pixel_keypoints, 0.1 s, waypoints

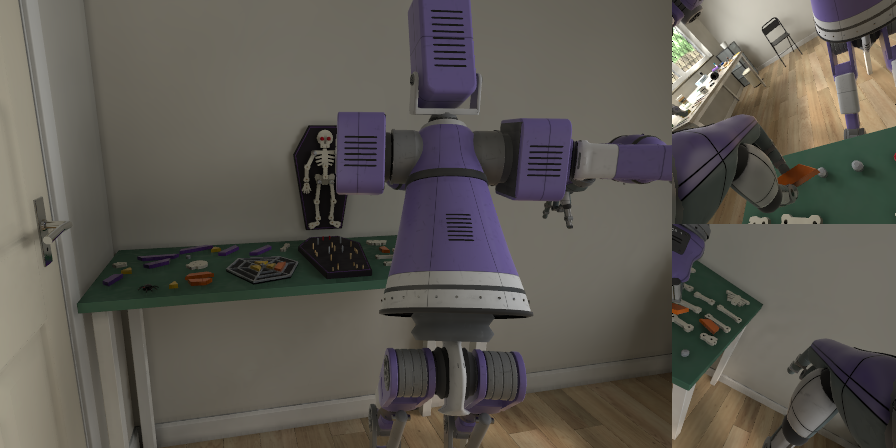R 654 -13 1318, -1 97 25, -14 -25 96, 72, tips 15 -12 123, 15 106 124, 6 44 74, -10 40 66. L 370 53 1386, -1 97 26, -57 -22 79, 6, tips 15 -31 124, 16 -60 125, 7 -45 63, -10 -43 56. Base. Camera 469, 1 -97 -25

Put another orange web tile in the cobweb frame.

R724431500727497503710487497t500500500i501500500m500500500r500500500 L598464492593519488598521494t501487496i502514495m500501501r500501501 B500500500
